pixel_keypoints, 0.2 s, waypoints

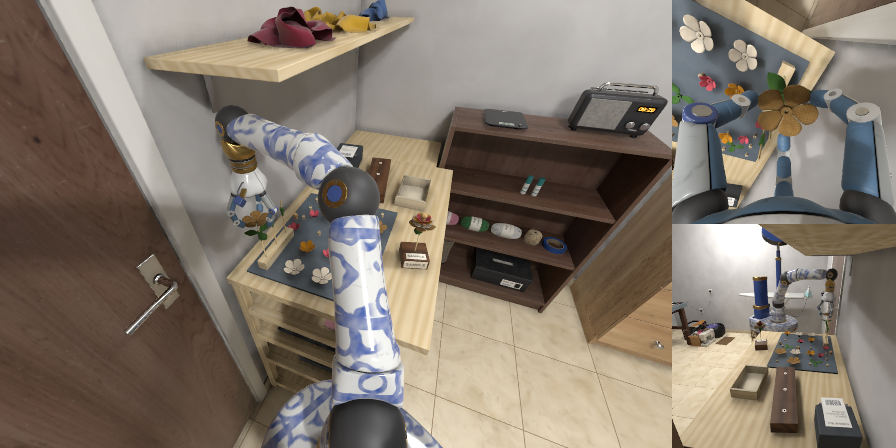R -213 -18 735, 1 77 64, -89 -29 35, 65, tips 0 -40 146, 36 20 147, -35 20 146. Base. Camera 1504, 0 -76 -65

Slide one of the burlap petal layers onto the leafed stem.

R412434503432498505411485501t500501500i498499499m502500500 B500500500
